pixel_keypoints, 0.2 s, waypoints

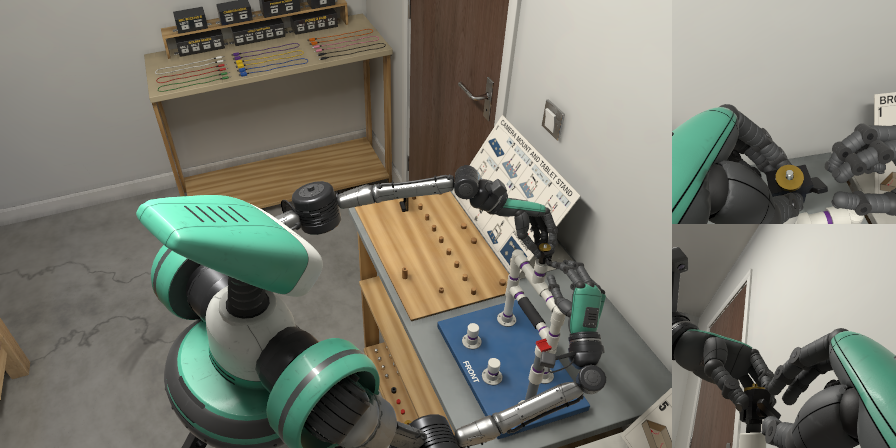R 458 103 1275, -26 -55 79, 32 -82 -47, 18, tips 15 30 124, 24 63 126, 6 63 125, -10 40 65, -22 39 59. L 444 55 1308, 36 93 6, -92 37 -15, 15, tips 13 -32 124, 16 -61 125, 2 -62 125, -13 -54 121, -28 -57 109. Base. Camera 1298, -7 -75 -66

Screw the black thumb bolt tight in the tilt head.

R751627503713579501721562504t500502500i500497500m500497500r500500500l500500500 L686459502701540503709535501t503465484i503523490m502511495r500500500l500500500 B500500500
